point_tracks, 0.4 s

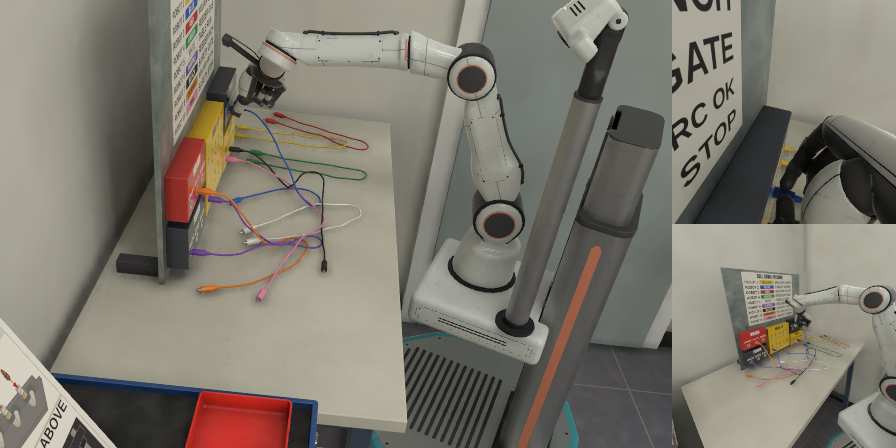R -253 -285 1764, -52 68 52, 13 -53 83, 0, tips 21 53 154, 25 82 158, 9 64 89, -15 61 80, -32 59 73. Base. Camera 918, 11 -83 -55
0: (256.4, 72.1, 1.702)
1: (233.4, 111.4, 1.756)
2: (235.4, 108.2, 1.772)
3: (0.021, 0.053, 0.154)
4: (0.025, 0.082, 0.158)
5: (0.009, 0.064, 0.089)
6: (-0.015, 0.061, 0.080)
7: (-0.032, 0.059, 0.073)
base: (0.000, 0.000, 0.000)

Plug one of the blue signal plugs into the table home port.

0: (260.4, 71.0, 1.698)
1: (237.0, 111.1, 1.749)
2: (239.6, 106.8, 1.772)
3: (0.022, 0.046, 0.154)
4: (0.024, 0.089, 0.157)
5: (0.009, 0.063, 0.095)
6: (-0.015, 0.061, 0.084)
7: (-0.031, 0.057, 0.076)
